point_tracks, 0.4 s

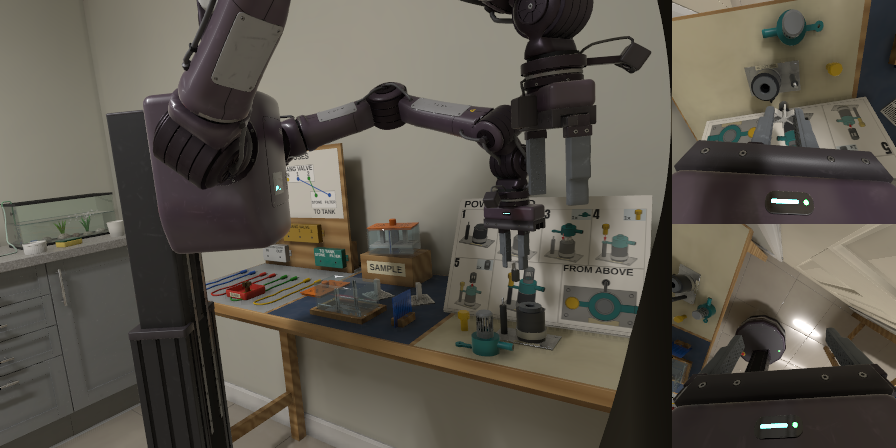R 267 -42 554, 9 98 15, -7 16 -98, 110. L 372 80 946, 10 98 15, -62 -6 78, 25. Base. Camera 412, -10 -98 -15
0: (552.1, 87.0, 0.536)
1: (535.1, 184.3, 0.618)
2: (578.3, 193.5, 0.490)
10: (511.9, 204.2, 0.928)
11: (504.1, 260.0, 0.964)
12: (524.3, 262.8, 0.928)
base: (0.000, 0.000, 0.000)

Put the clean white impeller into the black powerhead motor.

0: (550.9, 86.7, 0.538)
1: (534.2, 184.0, 0.620)
2: (577.1, 192.6, 0.492)
10: (511.6, 204.1, 0.929)
11: (505.1, 260.0, 0.963)
12: (522.8, 262.4, 0.932)
base: (0.018, -0.011, -0.040)
